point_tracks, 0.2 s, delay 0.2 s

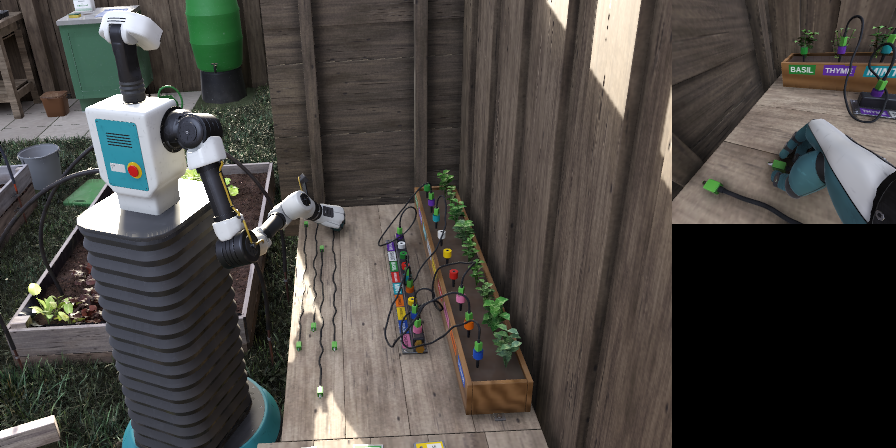R -8 -7 2264, 4 37 93, 100 -6 -2, 10, tips 15 29 125, 15 65 125, 6 44 74, -10 40 66, -21 39 59. Base. Camera 1066, -6 -88 -47
0: (331.0, 206.9, 2.152)
1: (328.0, 221.3, 2.264)
2: (337.0, 220.8, 2.263)
3: (0.015, 0.029, 0.125)
4: (0.015, 0.065, 0.125)
5: (0.006, 0.044, 0.074)
6: (-0.010, 0.040, 0.066)
7: (-0.021, 0.039, 0.059)
base: (0.000, 0.000, 0.000)

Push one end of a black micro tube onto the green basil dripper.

0: (331.2, 207.2, 2.151)
1: (329.7, 221.5, 2.263)
2: (335.7, 221.1, 2.262)
3: (0.015, 0.038, 0.125)
4: (0.016, 0.057, 0.125)
